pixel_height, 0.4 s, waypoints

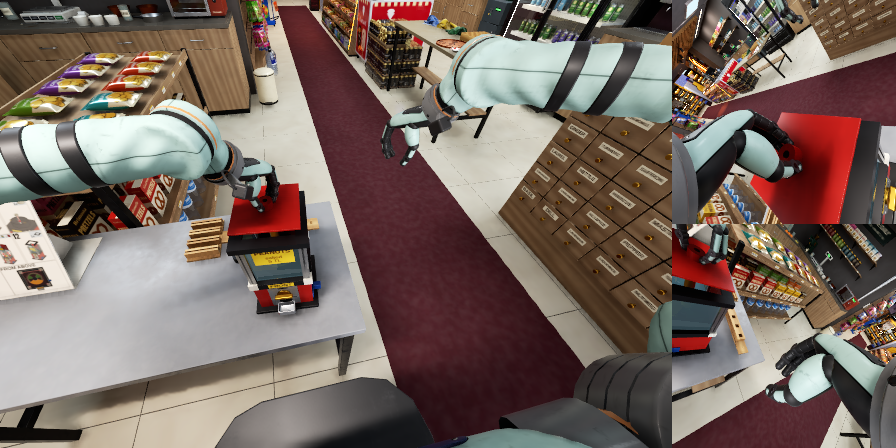R 128 289 437, 0 100 0, -66 0 75, 22, tips 13 22 104, 18 57 105, 4 57 105. L -132 337 351, 1 100 -1, -42 0 -91, 19, tips 13 -22 104, 18 -53 105, 3 -54 105. Base. Head -12 45. Camera 672, 1 75 66, 100 -1 0

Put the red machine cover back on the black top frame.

R396156383500500500501t500500500m500501500 L266204325500500500485t502480493i499512496m501508497 B500500500 E501500
